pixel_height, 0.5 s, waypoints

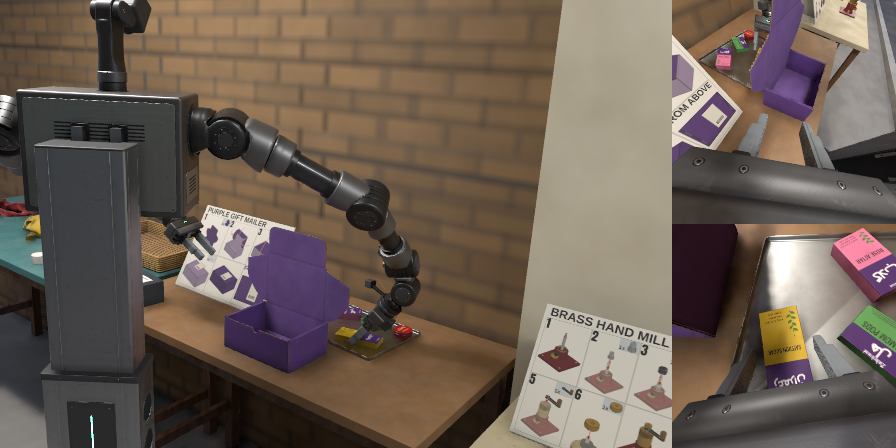R 101 763 1656, -57 78 25, 40 0 92, 78. L -355 561 1732, 72 61 -33, -41 0 -91, 45. Base. Camera 787, 1 25 97, 100 -5 0

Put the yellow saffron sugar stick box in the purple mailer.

R358334022500500500469
